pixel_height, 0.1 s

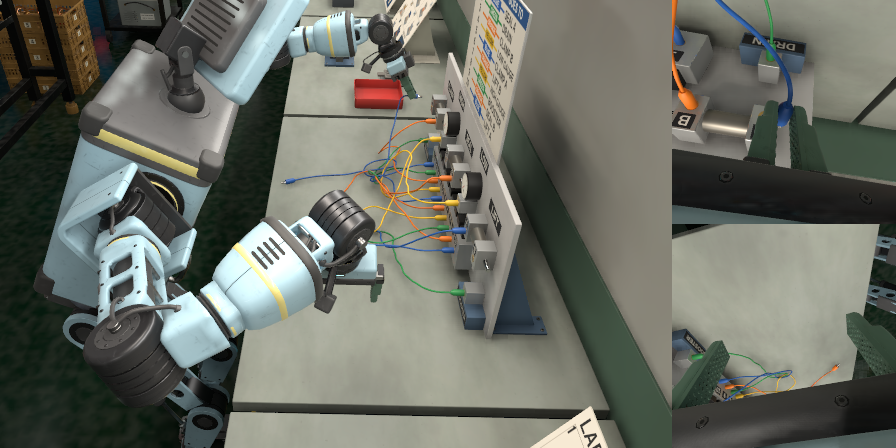R 18 674 700, 0 94 33, -100 0 1, 110. L 238 719 1589, 49 87 -6, 10 1 100, 13. Base. Camera 912, 1 60 80, 100 -2 0

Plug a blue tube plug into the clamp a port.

R337291240500500500500 L416092190501492500487 B500500500
